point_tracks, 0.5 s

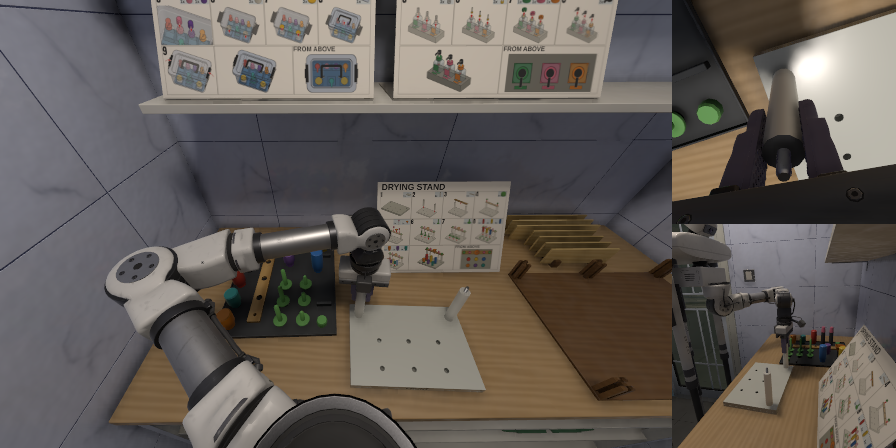R 63 180 582, 0 76 65, 100 6 -8, 24. Base. Camera 631, 0 -76 -65
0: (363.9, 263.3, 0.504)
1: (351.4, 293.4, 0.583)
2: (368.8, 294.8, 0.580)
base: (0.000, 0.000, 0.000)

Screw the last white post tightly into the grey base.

0: (363.9, 263.2, 0.504)
1: (355.2, 289.6, 0.592)
2: (365.1, 298.7, 0.572)
